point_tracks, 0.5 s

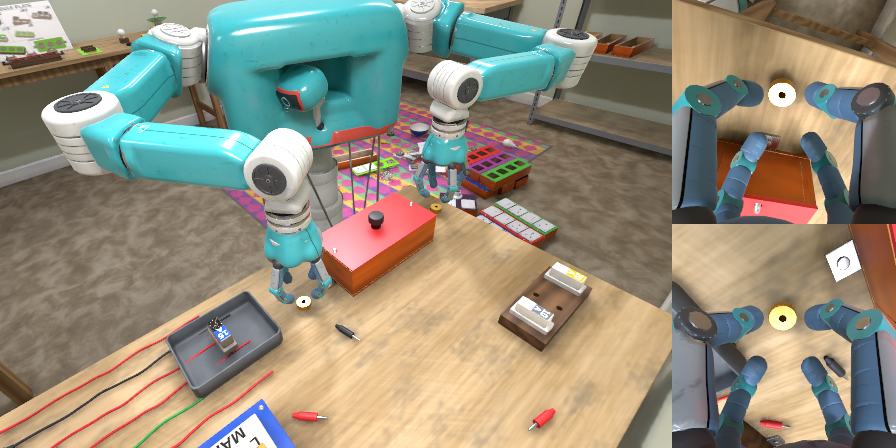R -55 95 573, 6 78 62, 82 32 -48, 42, tips 0 -28 123, 28 0 123, 0 28 123, -27 0 123. L 214 -70 754, 6 78 62, 98 -16 11, 42, tips 0 28 123, 28 0 123, 0 -27 123, -27 0 123. Base. Camera 481, -6 -78 -62
0: (289.6, 224.0, 0.498)
1: (285.3, 275.8, 0.588)
2: (315.9, 291.5, 0.558)
3: (0.000, -0.028, 0.123)
4: (0.028, 0.000, 0.123)
5: (0.000, 0.028, 0.123)
6: (-0.027, 0.000, 0.123)
10: (446.0, 135.0, 0.679)
11: (452.5, 186.7, 0.757)
12: (424.3, 191.3, 0.750)
13: (0.000, 0.028, 0.123)
14: (0.028, 0.000, 0.123)
15: (0.000, -0.027, 0.123)
16: (-0.027, 0.000, 0.123)
base: (0.000, 0.000, 0.000)

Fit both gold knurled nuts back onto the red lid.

0: (292.3, 243.8, 0.520)
1: (287.9, 290.8, 0.610)
2: (317.3, 306.7, 0.580)
10: (442.7, 151.9, 0.701)
11: (449.4, 200.4, 0.779)
12: (421.9, 205.0, 0.773)
13: (0.000, 0.027, 0.123)
